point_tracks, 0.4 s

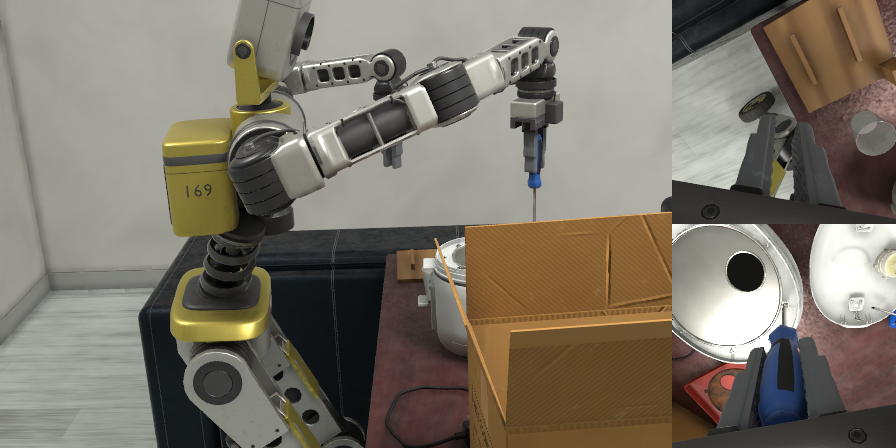R 353 -108 1723, 5 95 31, 56 -28 78, 24. L 121 -134 2087, 6 94 33, 71 19 -67, 15. Base. Camera 817, -7 -94 -33
0: (534.8, 95.5, 1.685)
1: (528.7, 165.3, 1.705)
2: (538.5, 159.5, 1.740)
10: (389.0, 105.9, 2.048)
11: (397.5, 161.8, 2.076)
12: (385.4, 159.4, 2.099)
base: (0.000, 0.000, 0.000)

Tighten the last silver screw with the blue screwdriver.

0: (537.1, 99.6, 1.685)
1: (530.0, 166.6, 1.723)
2: (541.0, 165.8, 1.725)
10: (389.3, 106.0, 2.048)
11: (397.8, 161.9, 2.076)
12: (385.7, 159.6, 2.099)
